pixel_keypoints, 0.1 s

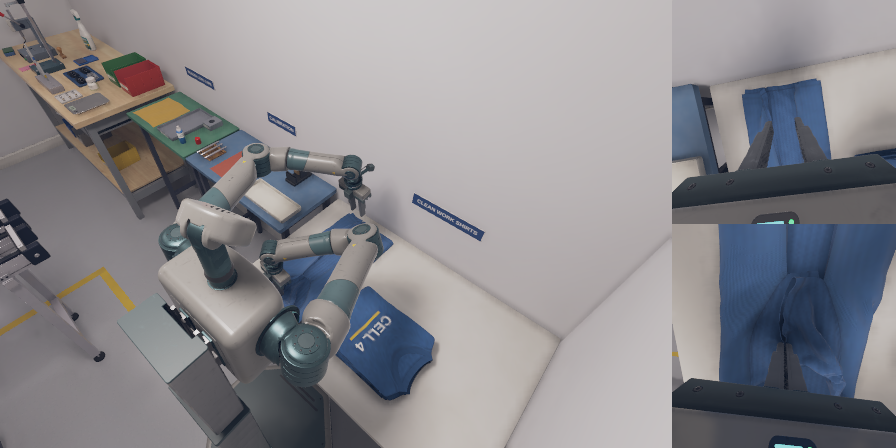R -224 272 1444, 0 68 74, 68 54 -50, 2. L 91 -58 1506, 14 56 82, 71 52 -48, 40. Base. Camera 1276, 0 -67 -74

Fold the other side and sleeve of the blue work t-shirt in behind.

R438574500442599498444601502 L518451500 B500500500
